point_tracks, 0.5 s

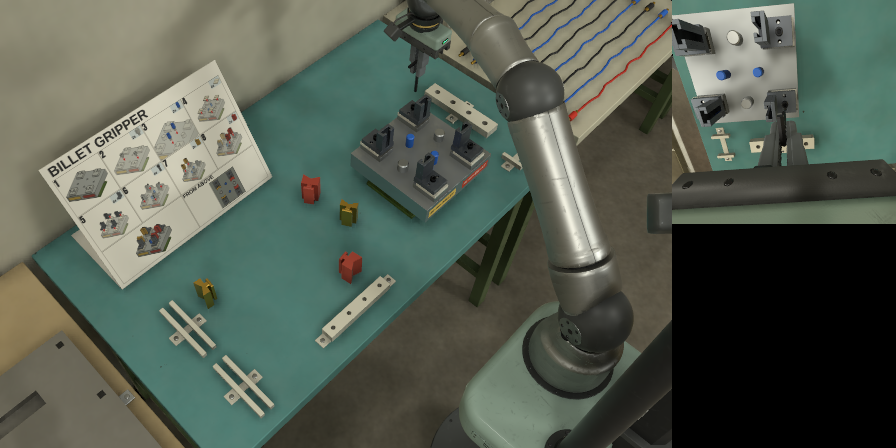R 173 -329 1444, 0 57 82, -71 -58 40, 6. Base. Camera 1251, 0 -57 -82
0: (422.8, 21.5, 1.346)
1: (421.5, 70.5, 1.439)
2: (412.3, 64.6, 1.449)
base: (0.000, 0.000, 0.000)

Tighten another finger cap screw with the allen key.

0: (423.4, 29.3, 1.363)
1: (421.5, 75.6, 1.460)
2: (412.8, 72.6, 1.465)
